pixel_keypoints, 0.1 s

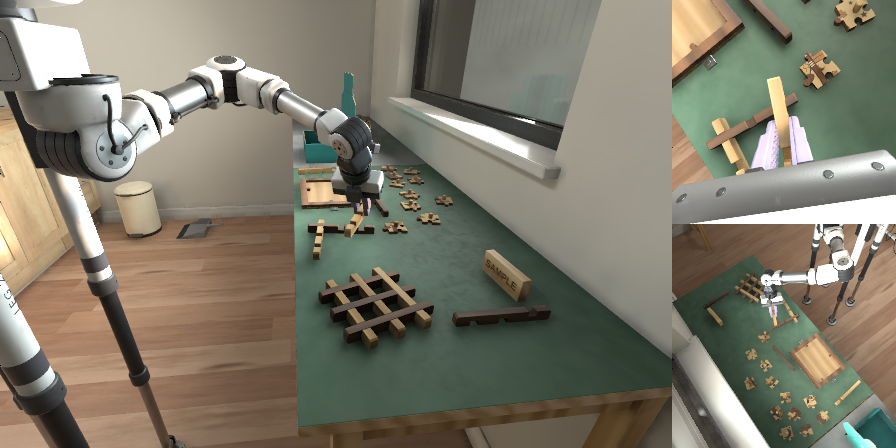R 65 -36 852, 16 60 78, 94 14 -30, 14. Base. Camera 1254, 1 -89 -45

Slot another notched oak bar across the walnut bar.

R509435517506484513514485522 B500500500
